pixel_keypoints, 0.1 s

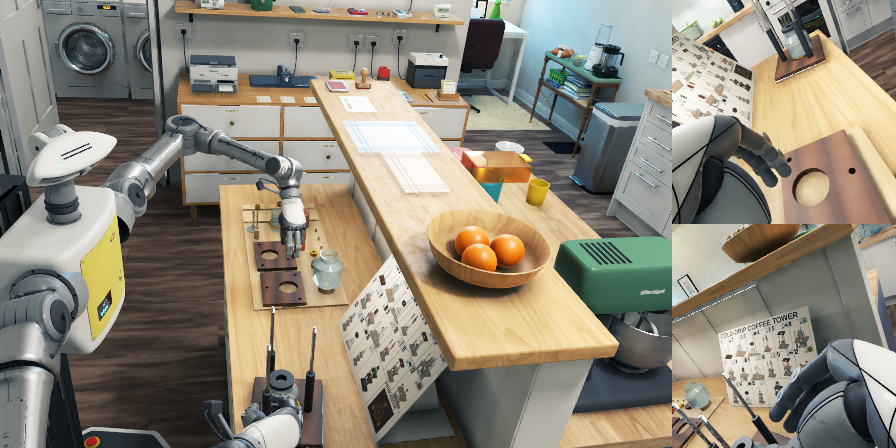R -122 316 1022, -31 -1 95, 95 -9 31, 19, tips 16 33 134, 25 69 135, 6 68 135, -11 69 131. L -149 71 1785, -15 88 46, -39 -48 79, 68, tips 12 -9 134, 25 -93 135, 7 -93 135, -11 -43 72. Base. Camera 1888, 8 -86 -50

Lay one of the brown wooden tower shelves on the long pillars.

R444806500417774499441767501t500500500i500500500m500500500r500500500 L451478529443517532450541527t500500500i500499500m500500500r500500499 B500500500
